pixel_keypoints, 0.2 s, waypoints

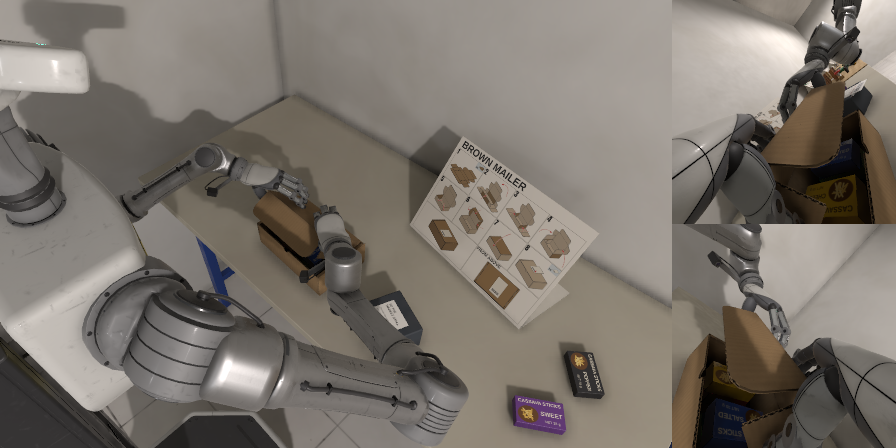R -25 32 1203, 0 20 98, -22 -96 19, 79, tips 11 3 134, 25 100 135, 6 97 135, -11 94 131. L -130 -50 1282, 53 62 58, -80 15 58, 85, tips 10 0 134, 25 -101 135, 7 -101 135, -11 -102 131. Base. Camera 1890, -1 -68 -73

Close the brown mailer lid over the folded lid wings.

R488504501494543501485492500t499501500i500499500m500500500r500500500 L424426500439476498465467502t501497500i500501500m500500500r500500500 B500500500
